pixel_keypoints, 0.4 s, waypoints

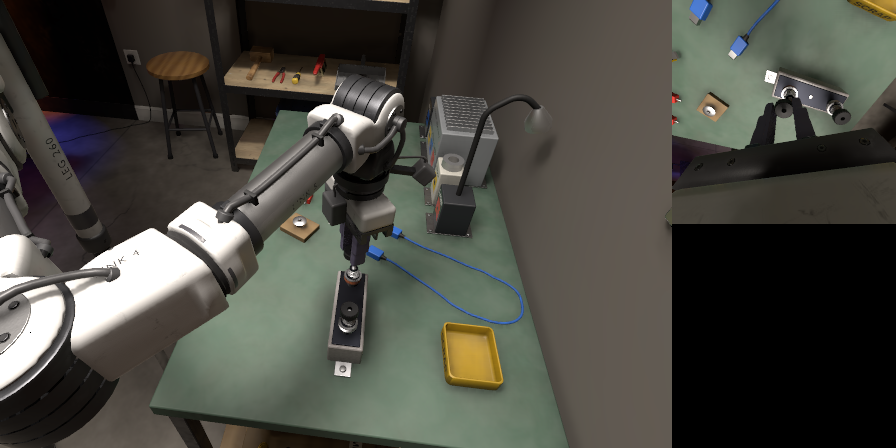R 25 38 593, -4 72 70, 42 65 -64, 24. Base. Camera 1408, 4 -72 -69

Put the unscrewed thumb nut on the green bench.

R502427632495504606503523622 B500500500
